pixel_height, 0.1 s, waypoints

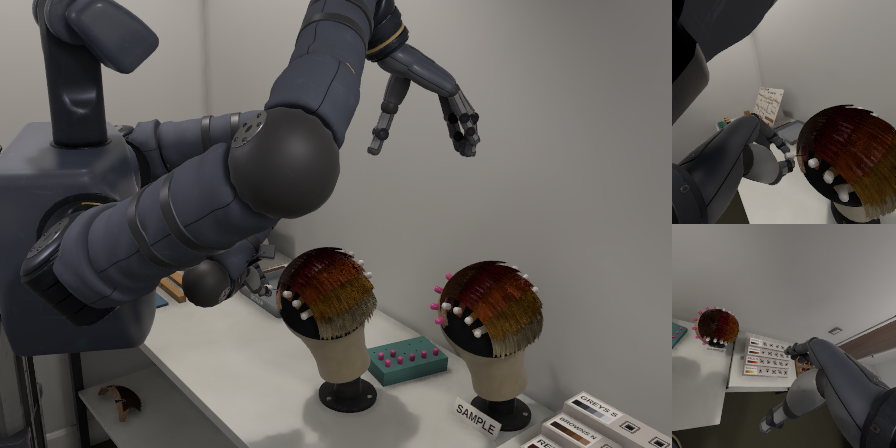R 115 231 896, 0 100 0, 98 0 21, 96, tips 15 -12 123, 21 106 124, 4 106 125, -13 107 122, -28 104 102. L -113 576 1169, 45 74 49, 29 40 -87, 0, tips 16 -36 124, 16 -58 125, 7 -45 63, -10 -43 56, -22 -42 51. Base. Camera 849, 1 36 93, 100 -3 0

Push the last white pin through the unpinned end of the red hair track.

R418144618 L265286273499500499499t502487495i502512496r500500500l500500500 B500500500
